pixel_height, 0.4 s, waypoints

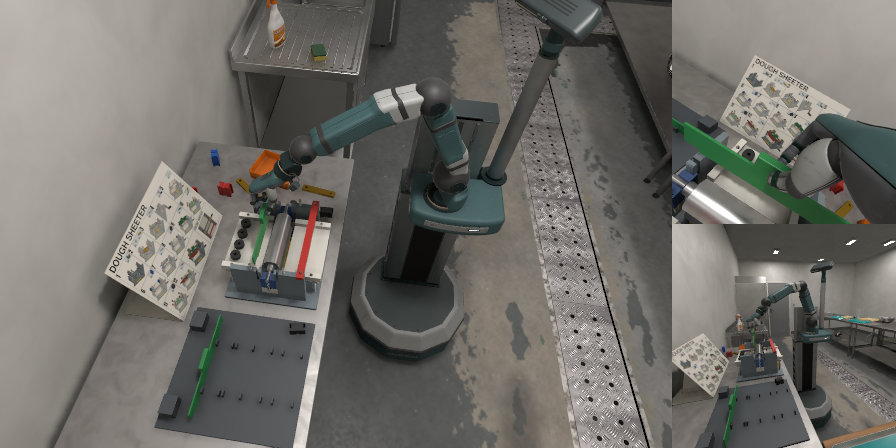R -192 1027 803, -4 96 -27, -99 0 14, 0, tips 15 37 124, 16 58 126, 7 45 63. Base. Camera 1305, 2 80 59, 100 -2 0

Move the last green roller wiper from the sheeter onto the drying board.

R262210279500500500501t501512496i502488496m500500500 B547500500
